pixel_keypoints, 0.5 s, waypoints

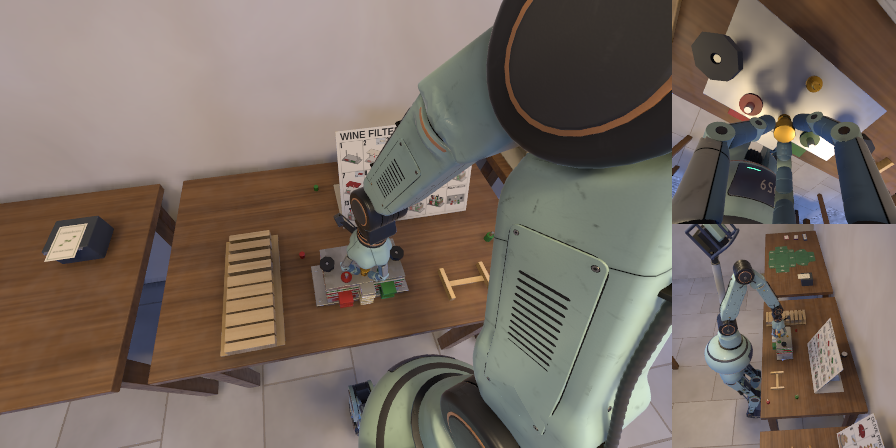R 70 107 667, 0 56 83, 97 -21 14, 24, tips 0 -20 146, 18 9 146, -17 10 146. Base. Head -10 56. Camera 754, 0 -56 -83

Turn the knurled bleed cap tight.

R533527500527575490528554510t500500500i499500500m501500500 B500500500
